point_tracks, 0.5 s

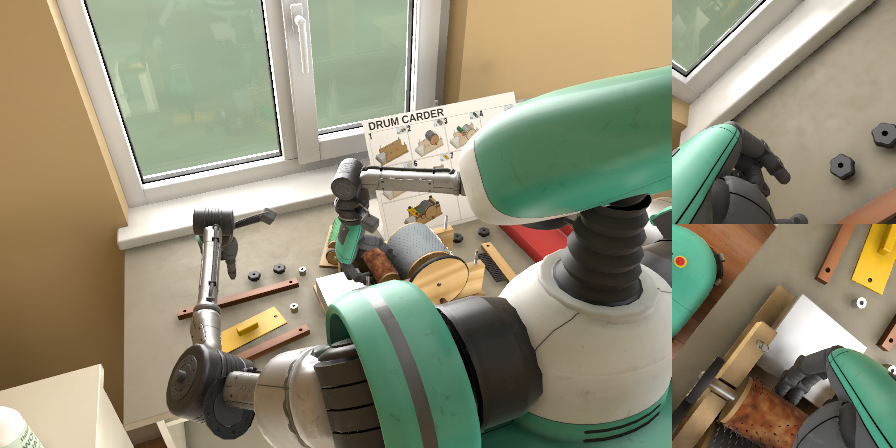R 88 87 1066, 67 45 59, -67 70 23, 48, tips 15 15 124, 24 78 125, 7 78 125, -10 41 57, -21 41 52. L -230 93 1127, 4 81 59, 32 55 -78, 17, tips 15 -24 125, 15 -70 125, 6 -43 74, -10 -40 66, -22 -39 60. Base. Camera 1655, -5 -80 -59
0: (338.6, 240.3, 0.995)
1: (389.0, 253.8, 1.058)
2: (366.2, 276.4, 1.074)
3: (0.015, 0.015, 0.124)
4: (0.024, 0.078, 0.125)
5: (0.007, 0.078, 0.125)
6: (-0.010, 0.041, 0.057)
7: (-0.021, 0.041, 0.052)
10: (220.0, 221.0, 1.057)
11: (230.8, 271.0, 1.112)
12: (228.1, 260.6, 1.141)
13: (0.015, -0.024, 0.125)
14: (0.015, -0.070, 0.125)
15: (0.006, -0.043, 0.074)
16: (-0.010, -0.040, 0.066)
17: (-0.022, -0.039, 0.060)
base: (0.000, 0.000, 0.000)

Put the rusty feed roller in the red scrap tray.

0: (345.0, 209.6, 0.958)
1: (394.2, 228.1, 1.023)
2: (375.7, 246.6, 1.035)
3: (0.017, 0.037, 0.120)
4: (0.023, 0.067, 0.124)
5: (0.006, 0.067, 0.123)
6: (-0.010, 0.043, 0.055)
10: (220.0, 220.9, 1.056)
11: (230.8, 271.0, 1.112)
12: (228.1, 260.5, 1.141)
14: (0.015, -0.069, 0.125)
15: (0.006, -0.044, 0.074)
17: (-0.021, -0.039, 0.060)
